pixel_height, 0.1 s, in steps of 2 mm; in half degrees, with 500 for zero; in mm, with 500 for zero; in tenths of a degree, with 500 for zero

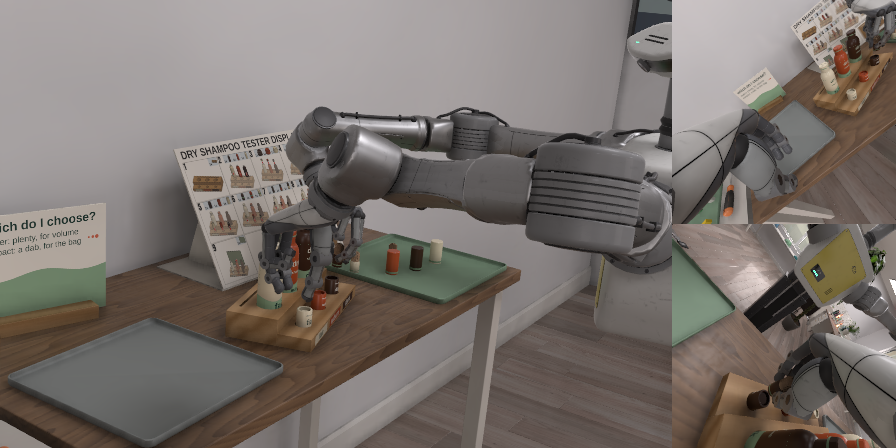R 44 554 1667, -11 96 -27, 80 -8 -59, 12, tips 16 36 134, 26 66 136, 6 63 135, -11 46 60. L -24 445 1185, 0 100 0, 77 0 -64, 30, tips 15 -28 134, 26 -74 136, 7 -74 135, -11 -43 71. Base. Camera 1497, 2 28 96, 100 -7 0

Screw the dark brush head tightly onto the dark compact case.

R335255470500499500488t499514496i498489497m500496498r500500500 L295285526500500500501t500500500i500500500r500500500 B500500500
